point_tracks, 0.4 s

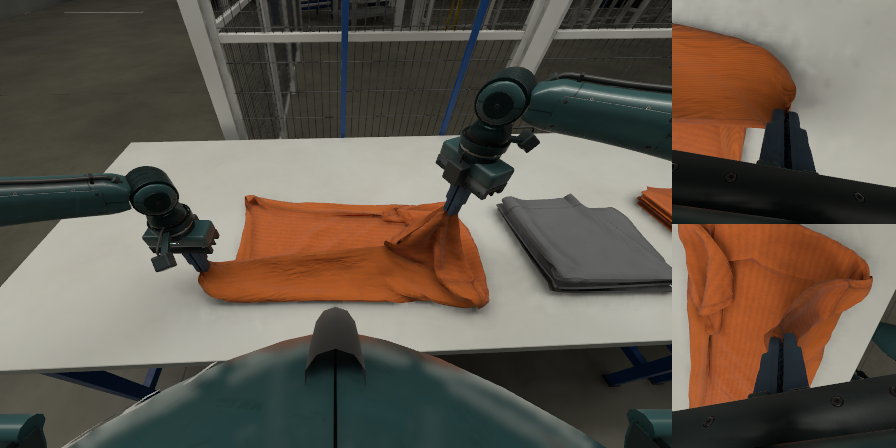R 227 -33 507, -1 66 75, 43 68 -59, 2. L -288 89 559, -1 67 74, -100 -1 0, 3. Base. Head 0 48. Camera 1340, 0 -67 -74
0: (476.8, 152.7, 0.417)
1: (447.3, 202.4, 0.513)
2: (455.3, 209.6, 0.500)
10: (176.1, 227.4, 0.470)
11: (195.8, 264.2, 0.559)
12: (206.3, 264.3, 0.559)
base: (0.000, 0.000, 0.000)
head: (-0.002, 0.839)

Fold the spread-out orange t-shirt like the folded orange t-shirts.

0: (466.8, 156.6, 0.453)
1: (441.5, 202.5, 0.549)
2: (447.8, 208.7, 0.537)
10: (177.8, 226.8, 0.481)
11: (197.5, 263.0, 0.569)
12: (206.6, 263.1, 0.569)
